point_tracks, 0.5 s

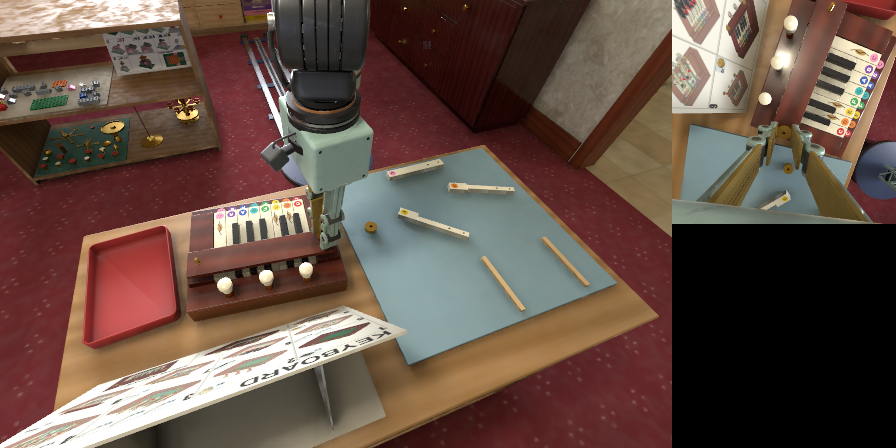R -21 11 577, -2 62 78, -43 -71 55, 26. Camera 1332, 2 -62 -78
0: (323.2, 181.5, 0.483)
1: (329.0, 238.4, 0.564)
2: (318.5, 220.2, 0.590)

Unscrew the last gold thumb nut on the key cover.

0: (323.2, 181.5, 0.483)
1: (333.3, 231.5, 0.574)
2: (314.1, 226.6, 0.580)
